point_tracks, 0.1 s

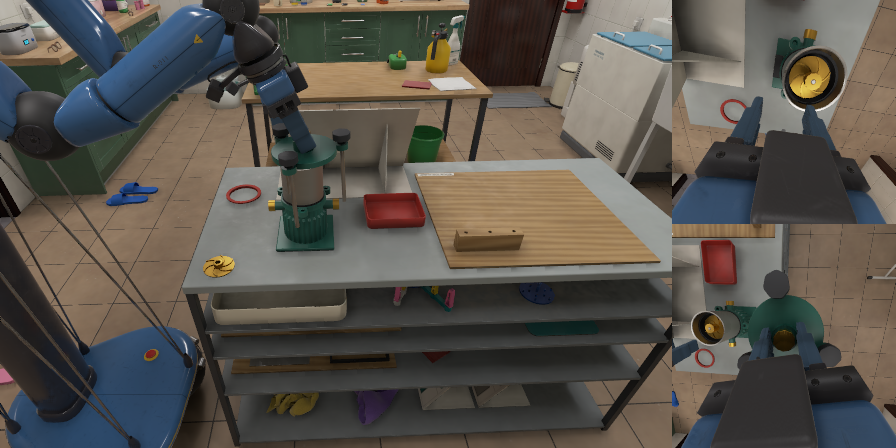R -56 -146 696, 39 68 62, 24 58 -78, 36. L -124 -215 985, 15 80 59, 2 59 -81, 58. Base. Camera 682, -1 -80 -59
0: (267.6, 73.2, 0.621)
1: (299.4, 130.6, 0.717)
2: (305.3, 144.1, 0.674)
10: (271.2, 83.9, 0.914)
11: (282.0, 140.5, 0.953)
12: (284.5, 127.1, 1.016)
base: (0.000, 0.000, 0.000)

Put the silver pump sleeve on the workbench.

0: (267.0, 72.0, 0.619)
1: (300.9, 133.7, 0.702)
2: (303.0, 138.6, 0.687)
10: (285.6, 72.4, 0.873)
11: (289.7, 132.6, 0.912)
12: (294.6, 119.0, 0.975)
